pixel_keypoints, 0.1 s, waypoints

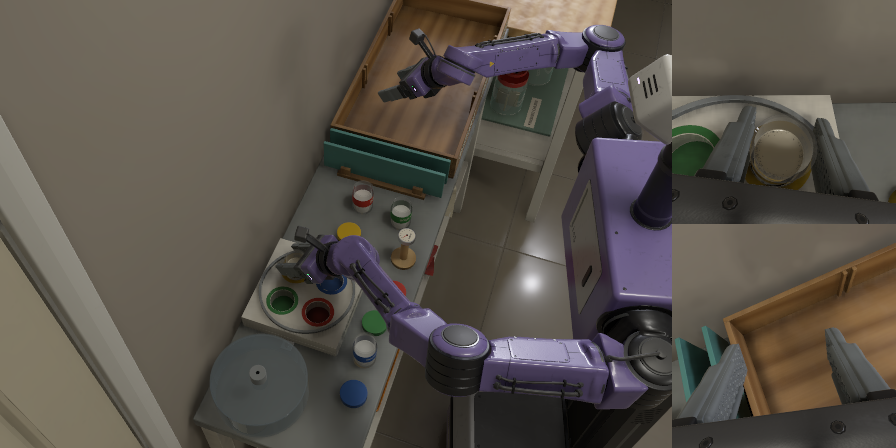R 135 -320 1706, -59 5 81, 58 -66 46, 70. L -95 75 1568, -64 4 76, 53 -69 48, 49. Camera 1395, -1 -58 -82

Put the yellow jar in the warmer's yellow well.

R593276499 L491551500462536499447565502
